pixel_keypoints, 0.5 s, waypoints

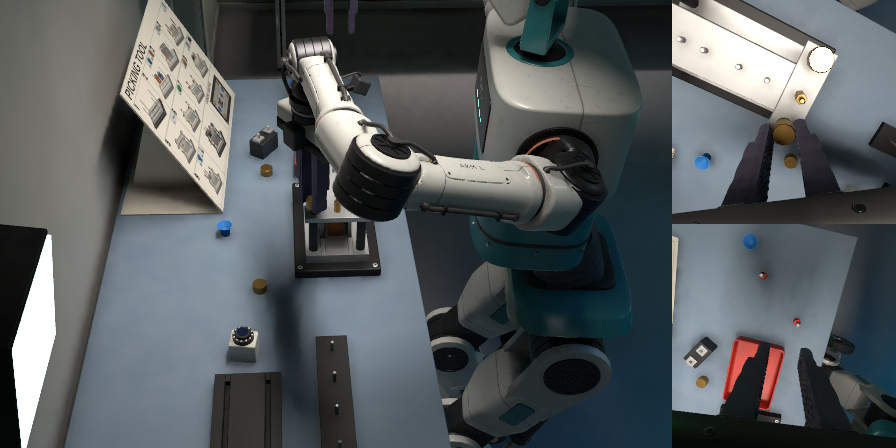R 9 -399 1613, -2 76 65, 99 -7 10, 32. L -38 -41 1321, -1 76 65, 61 52 -60, 25. Base. Camera 981, 2 -76 -65

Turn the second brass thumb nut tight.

R505129500 L477371501479466506474456496 B500500500
